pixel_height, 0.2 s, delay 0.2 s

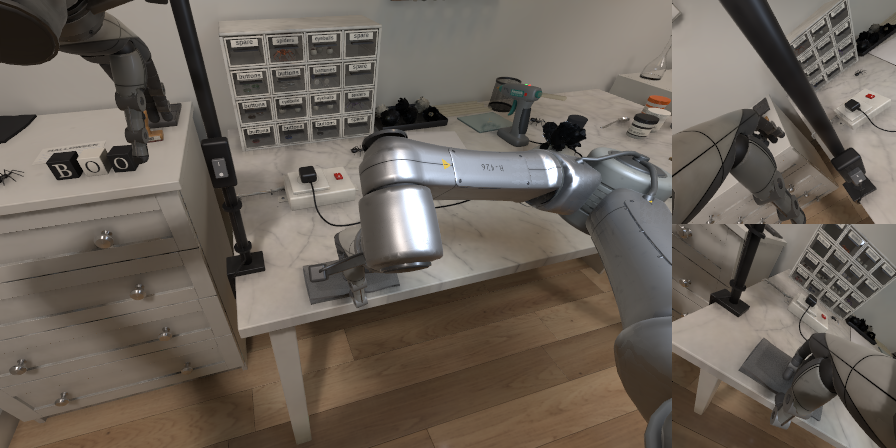R 25 428 340, 1 100 -3, -23 3 97, 11, tips 17 31 122, 18 70 124, 7 47 80, -11 44 72. L -238 182 401, 0 100 0, 27 0 -96, 104, tips 9 10 133, 25 -112 135, 6 -113 135, -11 -113 131. Camera 449, 0 65 76, 100 0 0

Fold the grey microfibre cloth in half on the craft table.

R353293026495500499499t500500500i500500500m500500500r500500500 L152129267500500500500
